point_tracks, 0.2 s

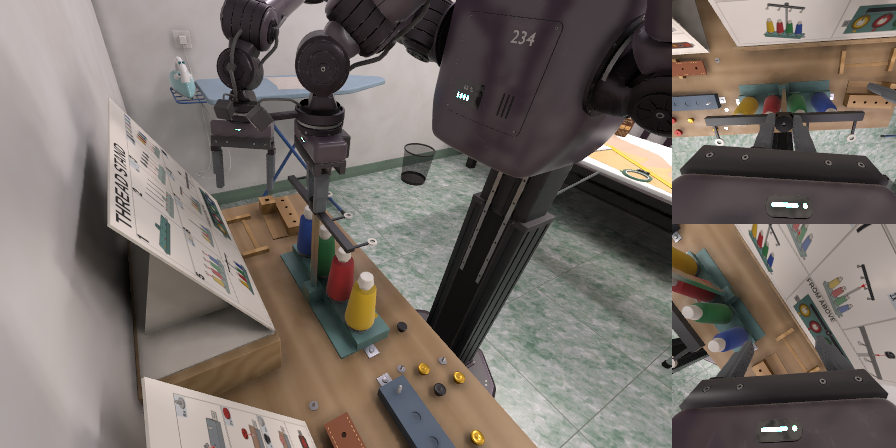R -185 -84 655, -7 93 37, -100 -6 -4, 89. L -33 -41 538, -7 80 60, -35 -58 73, 25. Base. Camera 539, 7 -80 -60
0: (242.0, 120.3, 0.611)
1: (271.2, 183.6, 0.657)
2: (217.2, 180.3, 0.653)
10: (318.2, 128.4, 0.466)
11: (311.5, 191.5, 0.554)
12: (319.7, 205.5, 0.521)
base: (0.000, 0.000, 0.000)

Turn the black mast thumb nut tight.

0: (242.0, 120.2, 0.611)
1: (271.2, 183.5, 0.656)
2: (217.2, 180.2, 0.653)
10: (318.5, 128.2, 0.466)
11: (310.5, 189.9, 0.558)
12: (320.8, 207.3, 0.517)
